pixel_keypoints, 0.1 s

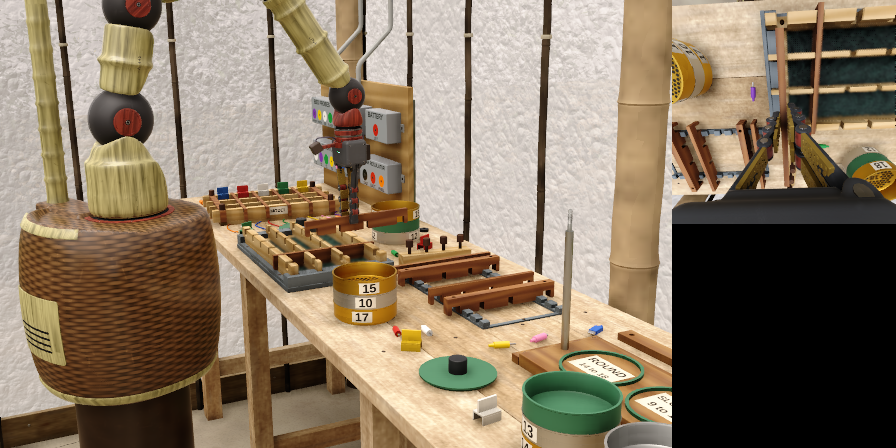R 37 -21 1914, 4 97 24, -38 -21 90, 9. Base. Camera 605, -3 -97 -25

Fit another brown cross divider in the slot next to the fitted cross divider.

R493404524496480527492477522 B500500500
